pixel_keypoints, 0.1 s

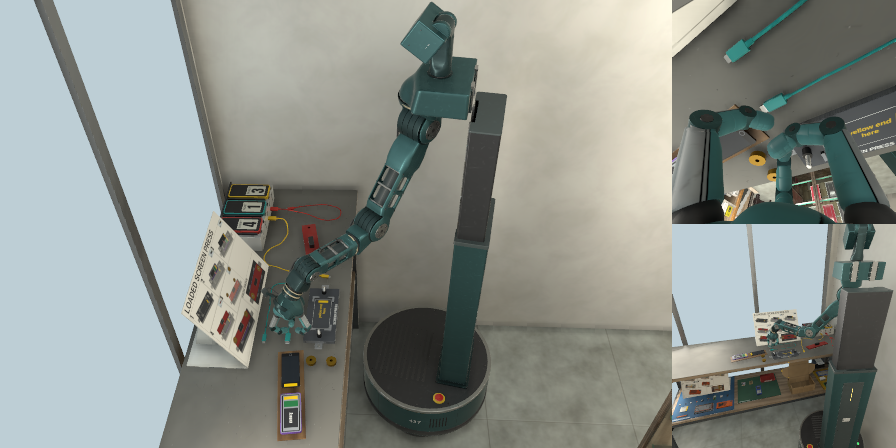R -137 329 1991, 4 76 65, 89 -33 32, 17, tips 0 -21 137, -7 -4 113, -19 11 136. Base. Camera 1646, -5 -72 -69

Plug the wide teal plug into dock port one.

R450618507446660506460652508t500499499i495497495m499500500
